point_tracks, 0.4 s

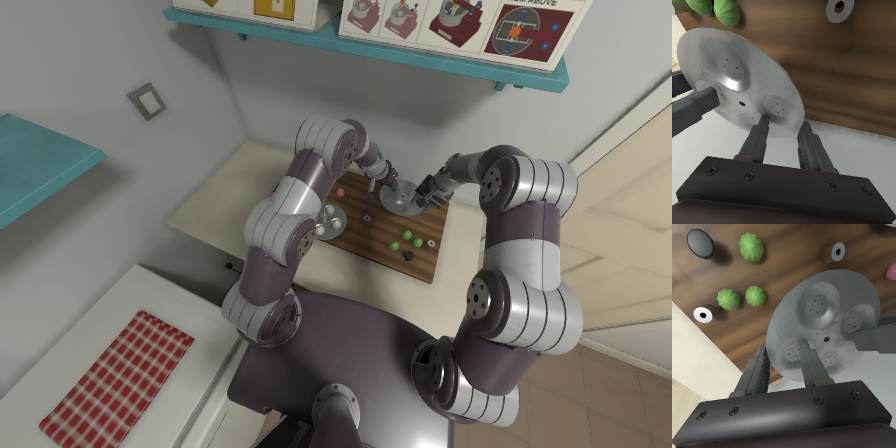R 294 -69 784, -11 32 94, -77 -62 12, 41. L 193 -143 824, 46 21 86, -78 -38 51, 41. Base. Head 18 57. Camera 767, 0 -54 -84
0: (437.5, 186.9, 0.671)
1: (426.2, 208.6, 0.780)
2: (411.8, 197.9, 0.788)
10: (377.8, 170.4, 0.720)
11: (380.2, 181.7, 0.839)
12: (395.0, 186.4, 0.808)
base: (0.000, 0.000, 0.000)
head: (0.307, 1.000)

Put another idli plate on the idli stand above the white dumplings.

0: (416.3, 180.9, 0.635)
1: (406.9, 204.2, 0.745)
2: (392.5, 193.2, 0.751)
10: (355.9, 164.5, 0.683)
11: (362.0, 177.6, 0.802)
12: (376.3, 182.2, 0.771)
